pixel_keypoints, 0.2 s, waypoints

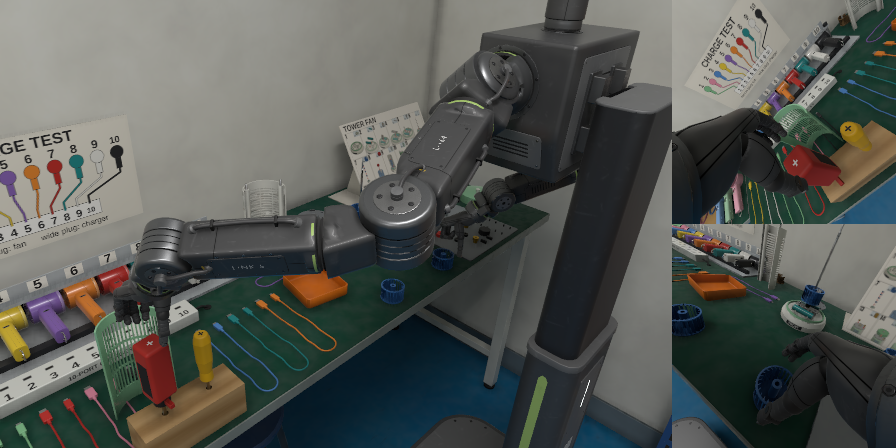R 294 66 1419, -24 96 13, -84 -28 47, 76, tips 12 -5 104, 20 84 105, 5 83 105, -8 34 55, -18 33 50. L -282 158 803, -8 91 42, 67 36 -65, 61, tips 13 -3 104, 18 -76 105, 4 -76 106, -10 -76 102, -23 -75 92. Base. Camera 1582, 2 -88 -48

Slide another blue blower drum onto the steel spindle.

R617482508622554508589537507i500500500m500499500r500500500l501500499 L311549500t501500500i501500500m500499500r500500500l500498499 B500500500
